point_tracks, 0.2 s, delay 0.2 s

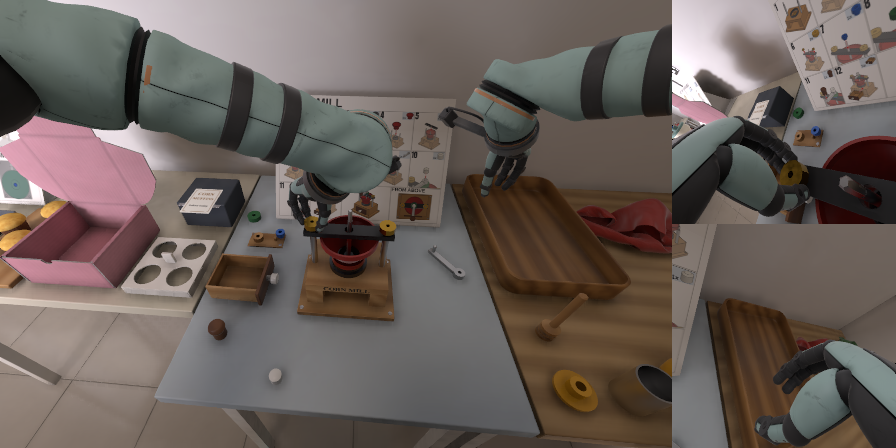R 283 -67 508, 0 73 68, 85 -36 39, 34, tips 13 16 104, 20 63 105, 5 63 105. L -41 -3 482, -1 73 69, 72 48 -50, 21, tips 13 -23 104, 20 -56 106, 6 -56 105. Base. Camera 501, 0 -73 -68
0: (524.3, 119.8, 0.426)
1: (483.9, 190.3, 0.498)
2: (503.1, 180.9, 0.519)
3: (0.013, 0.016, 0.104)
4: (0.020, 0.063, 0.105)
5: (0.005, 0.063, 0.105)
10: (306.6, 158.4, 0.400)
11: (319.3, 226.8, 0.472)
12: (302.9, 215.4, 0.492)
13: (0.013, -0.023, 0.104)
14: (0.020, -0.056, 0.106)
15: (0.006, -0.056, 0.105)
base: (0.000, 0.000, 0.000)

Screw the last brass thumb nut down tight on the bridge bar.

0: (523.1, 119.7, 0.427)
1: (483.0, 190.2, 0.498)
2: (502.3, 180.8, 0.519)
4: (0.019, 0.062, 0.105)
10: (306.0, 158.7, 0.401)
11: (310.3, 226.6, 0.474)
12: (311.2, 216.2, 0.493)
13: (0.015, -0.040, 0.099)
14: (0.019, -0.047, 0.103)
15: (0.005, -0.047, 0.102)
